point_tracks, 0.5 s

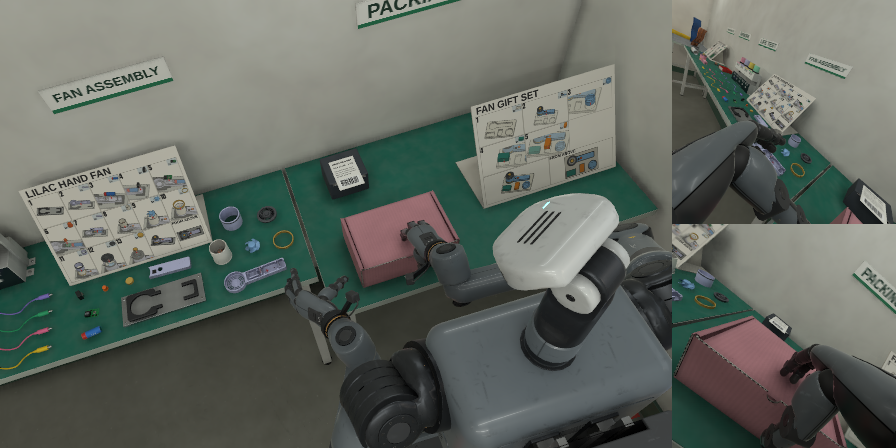R 202 71 1338, 2 38 93, -32 -87 37, 73, tips 16 2 124, 28 91 125, 6 91 125, -17 91 121. L -41 126 1207, 15 -48 86, 99 5 -15, 96, tips 17 13 122, 29 -106 123, 6 -107 125, -18 -107 121. Base. Camera 2004, -10 -57 -81
0: (419.5, 233.7, 1.227)
1: (420.4, 266.8, 1.321)
2: (406.9, 234.6, 1.355)
3: (0.016, 0.002, 0.124)
4: (0.028, 0.091, 0.125)
5: (0.006, 0.091, 0.125)
6: (-0.017, 0.091, 0.121)
10: (307.1, 310.1, 1.104)
11: (342.2, 279.3, 1.199)
12: (293.0, 276.0, 1.216)
13: (0.017, 0.013, 0.122)
14: (0.029, -0.106, 0.123)
15: (0.006, -0.107, 0.125)
16: (-0.018, -0.107, 0.121)
base: (0.000, 0.000, 0.000)

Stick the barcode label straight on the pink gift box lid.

0: (422.1, 223.4, 1.176)
1: (422.8, 258.6, 1.270)
2: (408.9, 225.7, 1.304)
3: (0.017, 0.002, 0.124)
5: (0.006, 0.090, 0.125)
6: (-0.016, 0.091, 0.121)
10: (307.1, 310.0, 1.104)
11: (342.2, 279.2, 1.199)
12: (293.0, 275.9, 1.216)
14: (0.029, -0.105, 0.124)
16: (-0.018, -0.106, 0.121)
